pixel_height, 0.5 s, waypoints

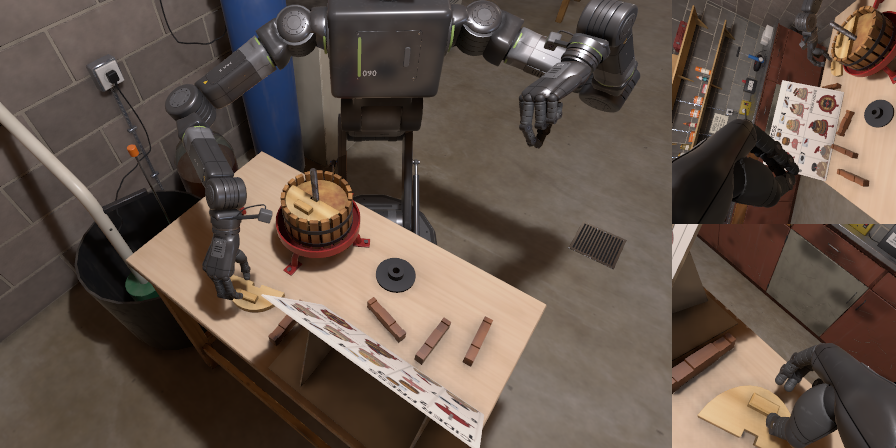R -248 873 531, 17 98 -3, -37 4 -93, 34, tips 15 22 124, 24 71 125, 7 71 126, -10 41 66, -21 39 60. L 355 546 632, 3 87 -50, 95 13 28, 0, tips 15 -43 123, 24 -50 125, 6 -51 125, -10 -41 60, -21 -40 54. Base. Camera 949, -2 78 63, 100 3 0

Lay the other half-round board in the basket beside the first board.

R242289049500500500496t500502499i500499500m500498499r500500499l500500500 L536139403t501499500i499503500m501502500r500500499l501501499 B500500500
